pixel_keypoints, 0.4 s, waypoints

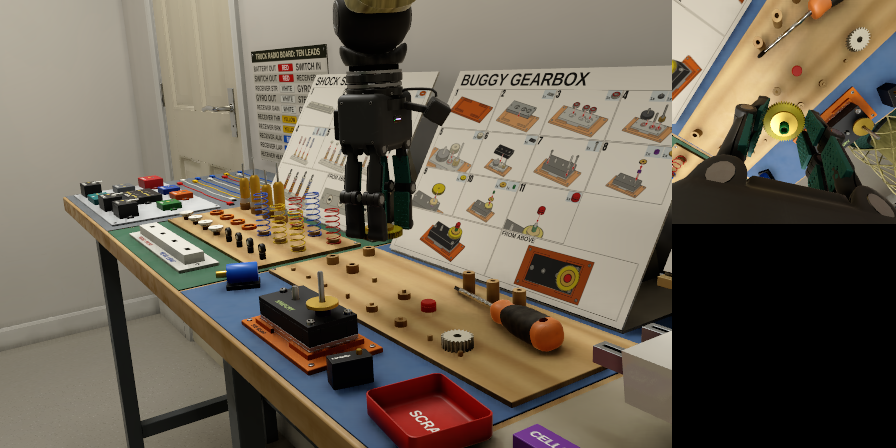R 52 -6 805, 5 97 23, -56 22 -80, 48. Camera 291, -6 -97 -24

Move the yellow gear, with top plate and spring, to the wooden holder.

R563363578574494576561512577
